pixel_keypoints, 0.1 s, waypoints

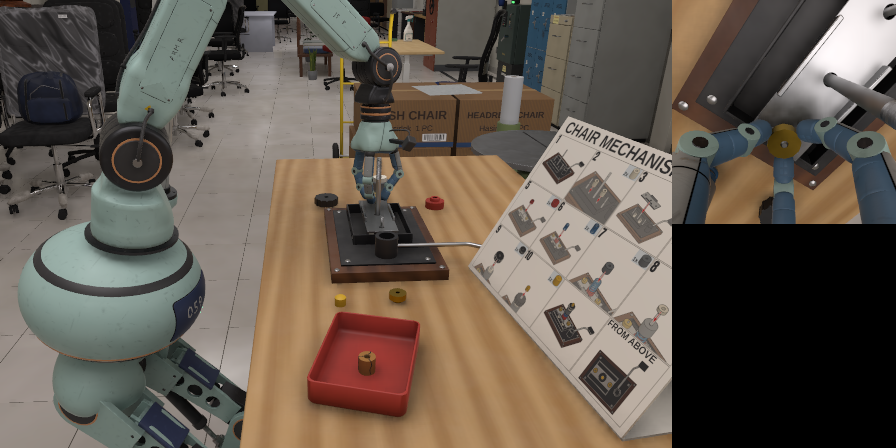R 77 -61 1156, 0 95 31, -98 6 -20, 25, tips 0 -20 147, 18 10 147, -18 10 147. Base. Camera 1304, 0 -92 -39

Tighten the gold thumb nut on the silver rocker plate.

R538366499544454496530454504t500501499i499499499m503498500 B500500500
